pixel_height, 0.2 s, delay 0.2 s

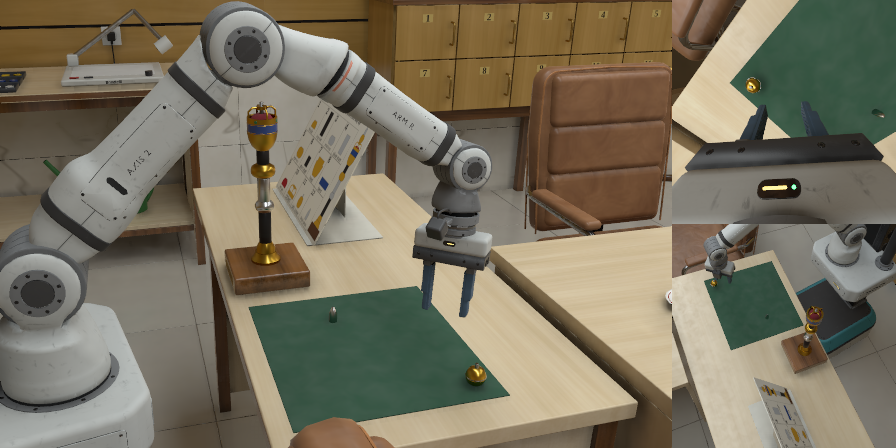R 178 538 998, -6 99 -11, -92 -1 39, 49. Camera 651, 0 37 93, 100 -1 0

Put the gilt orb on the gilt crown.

R477342072513461496499
